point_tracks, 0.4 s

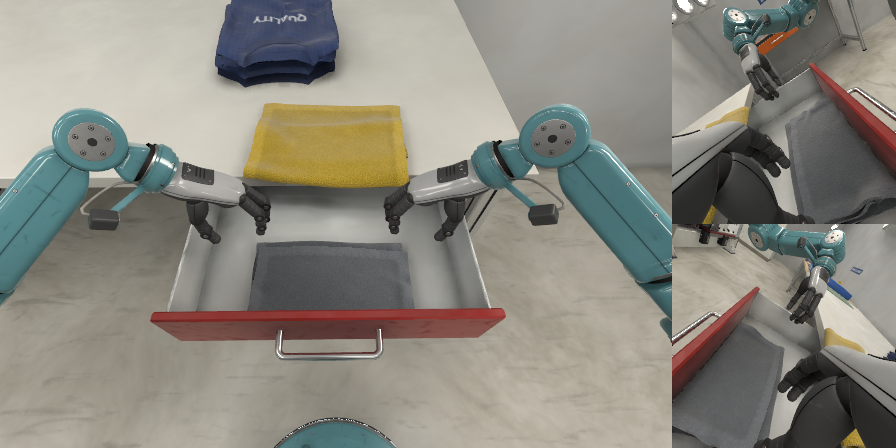R 133 10 520, -8 64 76, -97 -22 8, 57, tips 15 11 124, 21 83 125, 4 83 125. L -160 12 518, 9 64 77, -97 24 -9, 57, tips 15 -11 124, 21 -83 125, 4 -83 125. Base. Head 0 56. Camera 1239, 0 -56 -83
0: (441.9, 172.5, 0.429)
1: (440.7, 234.1, 0.517)
2: (393.7, 223.7, 0.523)
3: (0.015, 0.011, 0.124)
4: (0.021, 0.083, 0.125)
5: (0.004, 0.083, 0.125)
10: (206.9, 174.5, 0.426)
11: (212.3, 236.3, 0.514)
12: (259.7, 224.7, 0.521)
13: (0.015, -0.011, 0.124)
14: (0.021, -0.083, 0.125)
15: (0.004, -0.083, 0.125)
base: (0.000, 0.000, 0.000)
head: (0.001, 0.979)

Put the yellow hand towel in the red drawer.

0: (444.3, 150.3, 0.418)
1: (441.9, 215.2, 0.509)
2: (394.1, 204.2, 0.515)
3: (0.015, 0.012, 0.124)
10: (203.3, 152.4, 0.414)
11: (210.3, 217.5, 0.506)
12: (258.3, 205.5, 0.512)
head: (0.001, 0.976)
